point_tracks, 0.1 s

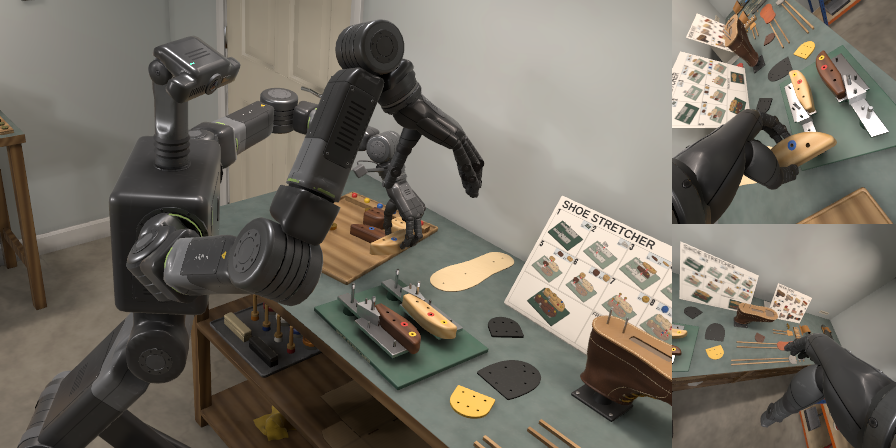R 136 -61 1069, -6 88 47, 100 3 7, 96, tips 15 -12 123, 21 106 124, 4 106 125, -13 107 122, -28 104 102. L 149 33 1778, -15 82 55, -69 -48 53, 39, tips 15 -20 124, 24 -74 125, 7 -74 125, -10 -42 56, -22 -42 51. Base. Camera 1022, 6 -88 -47
0: (438.5, 102.0, 1.012)
1: (388.8, 179.8, 1.065)
2: (467.5, 182.2, 1.073)
3: (0.015, -0.012, 0.123)
4: (0.021, 0.106, 0.124)
5: (0.004, 0.106, 0.125)
6: (-0.013, 0.107, 0.122)
7: (-0.028, 0.104, 0.102)
10: (406.5, 194.7, 1.712)
11: (387.5, 230.5, 1.794)
12: (405.6, 242.6, 1.762)
13: (0.015, -0.020, 0.124)
14: (0.024, -0.074, 0.125)
15: (0.007, -0.074, 0.125)
16: (-0.010, -0.042, 0.056)
17: (-0.022, -0.042, 0.051)
base: (0.000, 0.000, 0.000)

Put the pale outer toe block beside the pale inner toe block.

0: (438.5, 102.2, 1.012)
1: (388.8, 180.0, 1.065)
2: (467.5, 182.4, 1.073)
10: (419.2, 201.1, 1.684)
11: (399.3, 240.7, 1.753)
12: (416.6, 247.6, 1.740)
13: (0.017, -0.045, 0.117)
14: (0.023, -0.060, 0.122)
15: (0.006, -0.060, 0.121)
17: (-0.021, -0.042, 0.051)
